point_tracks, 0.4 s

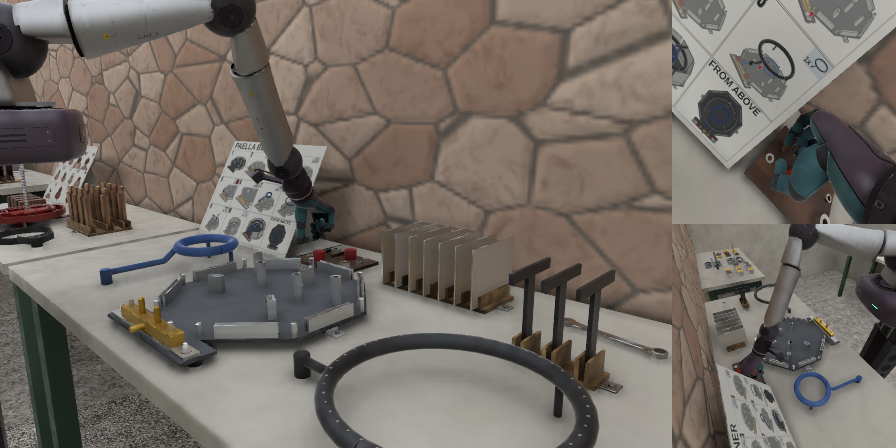R -59 45 1310, 2 98 22, 52 -20 83, 11, tips 18 28 107, 18 65 108, 6 43 74, -10 40 66, -22 39 60. Base. Camera 1189, -2 -98 -22
0: (309.1, 192.5, 1.284)
1: (307.1, 242.8, 1.297)
2: (314.3, 240.0, 1.323)
3: (0.018, 0.028, 0.107)
4: (0.018, 0.065, 0.108)
5: (0.006, 0.043, 0.074)
6: (-0.010, 0.040, 0.066)
7: (-0.022, 0.039, 0.060)
base: (0.000, 0.000, 0.000)

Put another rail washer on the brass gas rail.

0: (309.5, 208.4, 1.292)
1: (307.5, 258.2, 1.304)
2: (314.7, 255.0, 1.331)
7: (-0.021, 0.039, 0.060)
